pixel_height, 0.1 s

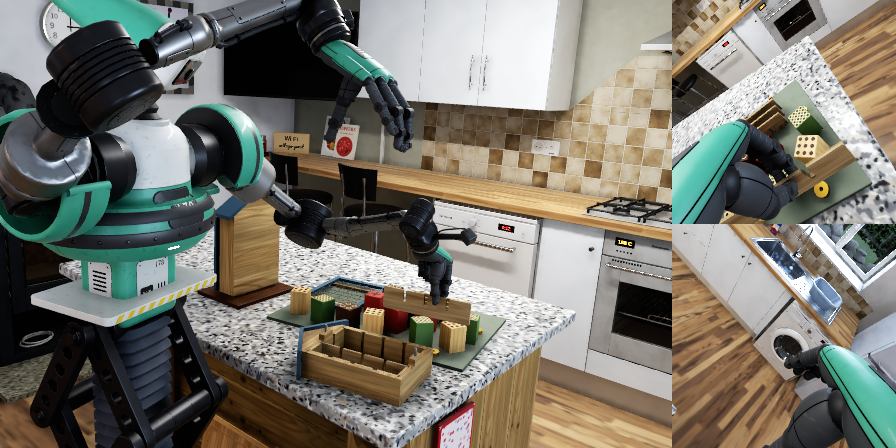R 48 82 898, 0 100 0, 89 0 -46, 96, tips 15 -12 123, 21 106 124, 4 106 125, -13 107 122, -28 104 102. L 241 454 1279, 2 100 1, -50 1 -87, 1, tips 15 -39 124, 23 -55 125, 6 -55 125, -10 -42 56, -22 -42 51. Base. Camera 608, 1 23 97, 100 -5 0

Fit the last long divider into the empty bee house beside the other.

R366137526 L422300153500500501499t502486495i498508497m500507496r499500501l501501501 B500500500
